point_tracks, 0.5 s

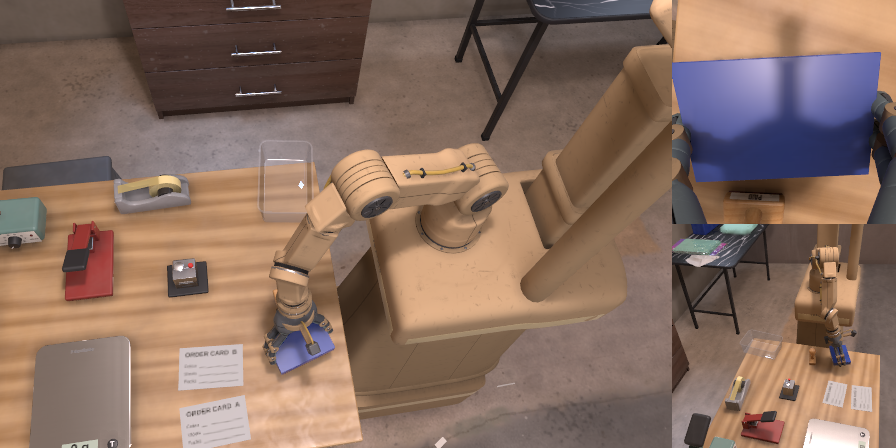R -71 220 1081, 0 66 75, -88 35 -31, 105, tips 0 -64 121, 10 55 123, -10 55 123. Camera 1863, 8 -47 -88
0: (293.8, 305.6, 0.991)
1: (326.9, 327.8, 1.100)
2: (266.2, 355.5, 1.061)
3: (0.000, -0.064, 0.121)
4: (0.010, 0.055, 0.123)
5: (-0.010, 0.055, 0.123)

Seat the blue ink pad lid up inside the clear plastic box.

0: (285.3, 234.0, 0.982)
1: (315.2, 255.3, 1.098)
2: (273.0, 293.0, 1.052)
3: (0.000, -0.025, 0.128)
4: (0.010, 0.023, 0.124)
5: (-0.010, 0.023, 0.125)
